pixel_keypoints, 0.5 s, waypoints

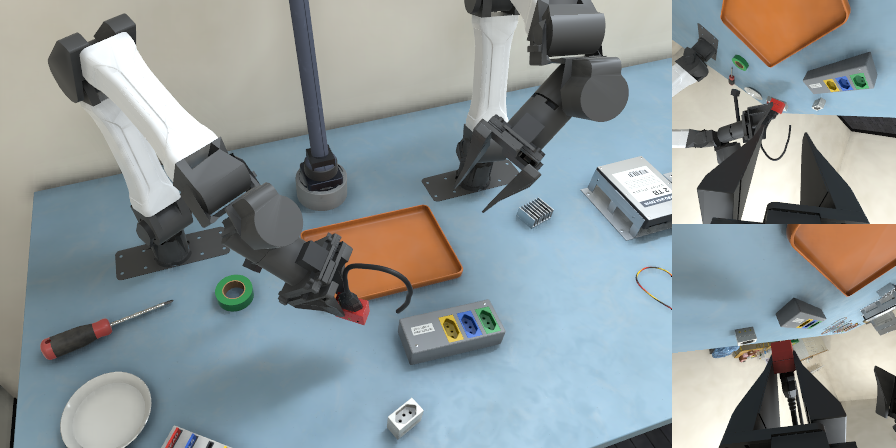R 6 111 756, 78 53 33, 35 -82 45, 24. L 196 -43 769, -65 74 16, 71 67 -21, 50. Camera 1554, -1 -67 -74

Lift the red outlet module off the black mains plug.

R425500497503544515506509501 L686363453625472468596411471
